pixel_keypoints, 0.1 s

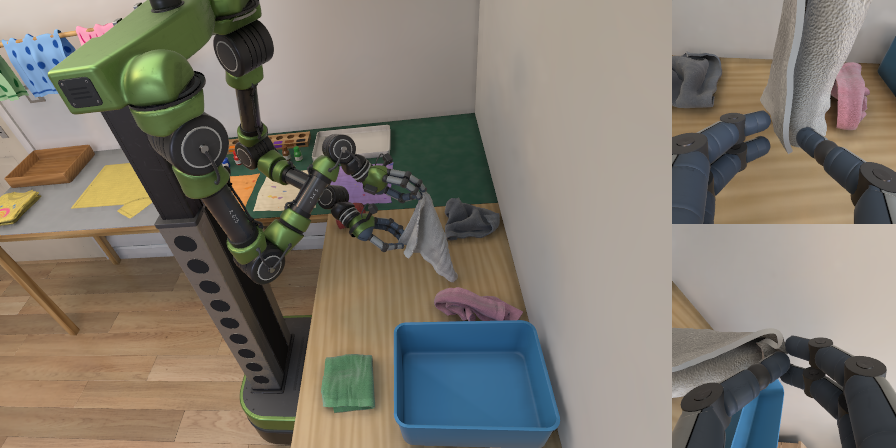R 211 -77 1144, 91 34 -25, -3 -54 -84, 0, tips 0 -4 142, 12 9 146, -12 3 143. L 185 48 1304, 93 36 8, -20 68 -70, 20, tips 0 19 145, 12 -19 146, -12 -18 146. Base. Camera 1062, -17 -73 -66

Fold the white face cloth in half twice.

R538431500t500508497i500489495m500496498 L525501501562529503564518498t500500500i500501500m500501500 B500500500
